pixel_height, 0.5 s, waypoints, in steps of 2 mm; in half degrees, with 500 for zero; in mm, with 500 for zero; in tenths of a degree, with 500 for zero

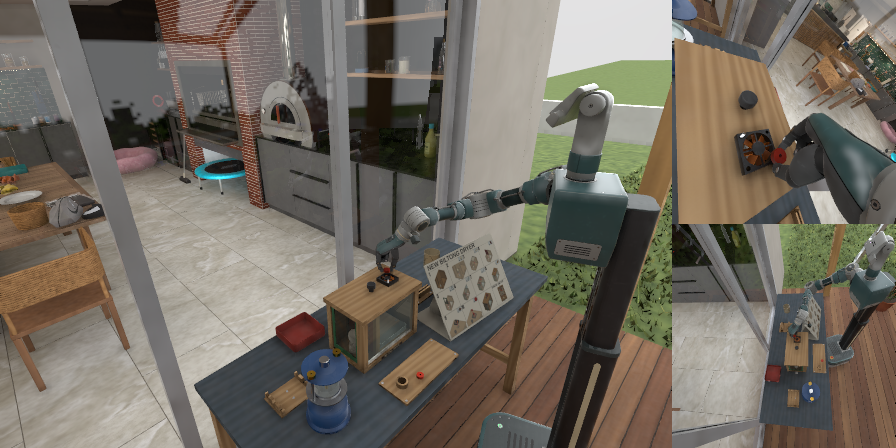R 151 776 1231, -1 100 2, -100 -1 4, 9, tips 14 30 125, 17 64 126, 6 45 69, -10 42 62, -22 40 56. Base. Camera 1803, -2 43 90, 100 5 0

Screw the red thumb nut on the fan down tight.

R385268513500500500508t502495499i499505499m500500499l500500500 B500500500
